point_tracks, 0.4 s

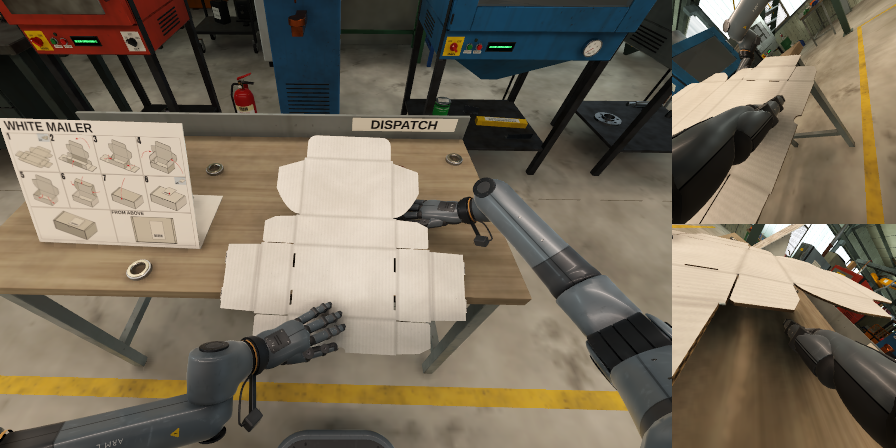R 228 25 807, -21 55 81, -86 -49 12, 27, tips 58 103 74, 33 140 100, 6 153 102, -22 145 97. L -66 275 631, 17 52 84, -78 59 -21, 26, tips 58 -103 74, 33 -140 101, 6 -151 104, -22 -146 95. Base. Head 0 50. Camera 1414, 0 -64 -77
0: (439.4, 205.8, 0.710)
1: (425.6, 236.3, 0.804)
2: (410.3, 227.8, 0.810)
3: (0.058, 0.103, 0.074)
4: (0.033, 0.140, 0.100)
5: (0.006, 0.153, 0.102)
6: (-0.022, 0.145, 0.097)
10: (287.2, 340.6, 0.530)
11: (295.5, 358.4, 0.626)
12: (312.6, 343.9, 0.636)
13: (0.058, -0.103, 0.074)
14: (0.033, -0.140, 0.101)
15: (0.006, -0.151, 0.104)
16: (-0.022, -0.146, 0.095)
base: (0.000, 0.000, 0.000)
head: (0.000, 0.872)

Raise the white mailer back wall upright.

0: (426.2, 203.4, 0.714)
1: (414.0, 233.9, 0.809)
2: (398.9, 225.6, 0.814)
4: (0.034, 0.142, 0.097)
5: (0.006, 0.153, 0.101)
6: (-0.022, 0.144, 0.097)
10: (290.5, 325.1, 0.516)
11: (298.2, 346.1, 0.611)
12: (315.6, 331.0, 0.621)
13: (0.059, -0.103, 0.074)
14: (0.034, -0.142, 0.097)
15: (0.006, -0.154, 0.098)
16: (-0.022, -0.143, 0.099)
